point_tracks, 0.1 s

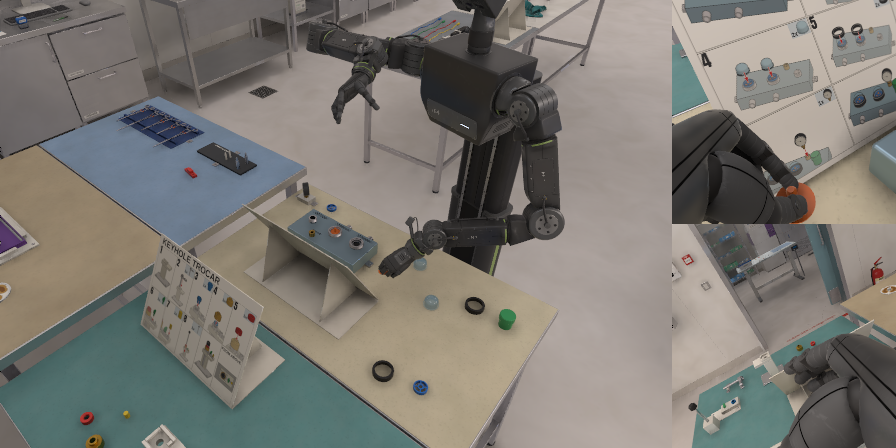R 55 -287 1227, 28 89 -36, -96 26 -10, 81, tips 13 -10 103, 18 89 104, 3 90 105, -11 90 102, -24 88 86. L 148 135 1484, -29 42 86, 78 -42 47, 0, tips 13 -30 104, 14 -47 105, 5 -37 60, -8 -34 53, -18 -33 48. Base. Camera 1154, -2 -76 -64
0: (343.1, 73.7, 1.271)
1: (375.3, 105.8, 1.233)
2: (337.5, 115.0, 1.222)
3: (0.013, -0.010, 0.103)
4: (0.018, 0.089, 0.104)
5: (0.003, 0.090, 0.105)
6: (-0.011, 0.090, 0.102)
7: (-0.024, 0.088, 0.086)
10: (398.8, 252.4, 1.382)
11: (385.4, 265.4, 1.489)
12: (380.6, 268.4, 1.480)
13: (0.013, -0.030, 0.104)
14: (0.014, -0.047, 0.105)
15: (0.005, -0.037, 0.060)
16: (-0.008, -0.034, 0.053)
17: (-0.018, -0.033, 0.048)
base: (0.000, 0.000, 0.000)

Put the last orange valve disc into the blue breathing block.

0: (343.0, 73.7, 1.271)
1: (375.2, 105.8, 1.233)
2: (337.4, 115.0, 1.222)
10: (384.6, 238.7, 1.416)
11: (374.9, 251.5, 1.527)
12: (369.6, 253.8, 1.519)
13: (0.013, -0.033, 0.103)
14: (0.014, -0.045, 0.104)
